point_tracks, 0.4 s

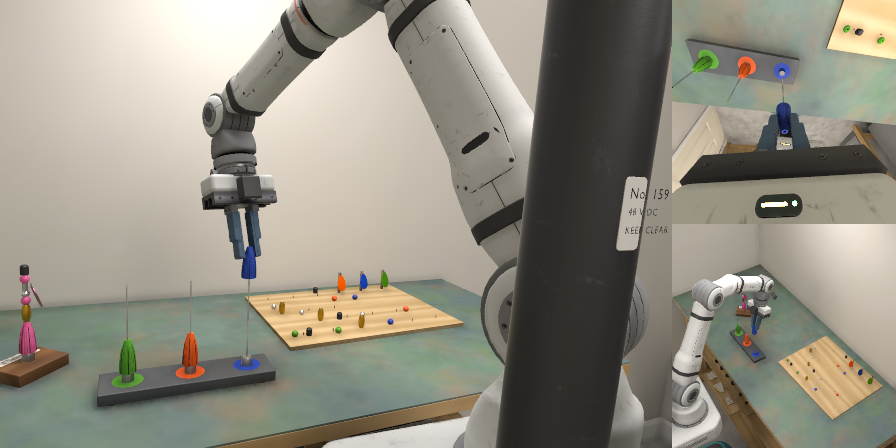R -143 43 757, 15 98 -10, 78 -6 63, 17. Base. Camera 376, 6 -99 -15
0: (236.3, 177.0, 0.769)
1: (235.7, 250.8, 0.745)
2: (256.4, 248.6, 0.768)
base: (0.000, 0.000, 0.000)

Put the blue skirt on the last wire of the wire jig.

0: (236.0, 198.3, 0.773)
1: (240.3, 271.6, 0.755)
2: (251.4, 270.1, 0.768)
